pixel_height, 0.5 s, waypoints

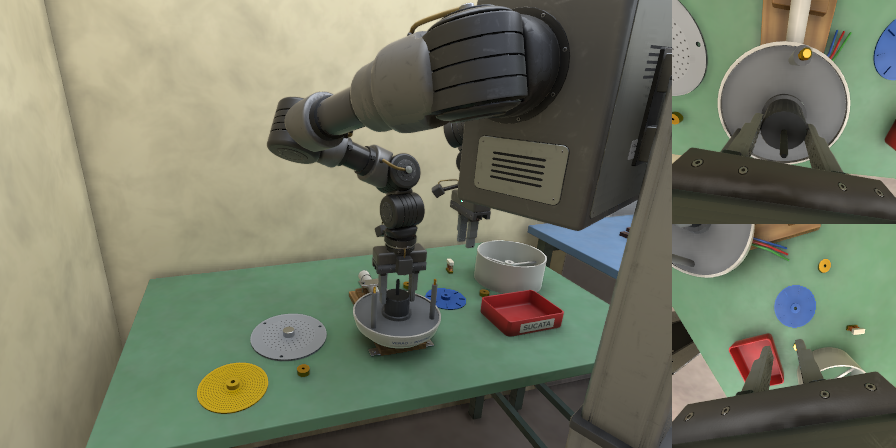R 332 404 965, 0 100 0, -24 0 97, 32. L 138 482 818, 0 100 0, 99 0 16, 57. Base. Camera 596, 0 35 94, 100 0 0

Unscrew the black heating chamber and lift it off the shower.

R465239192 L396295114500367500490 B500500500
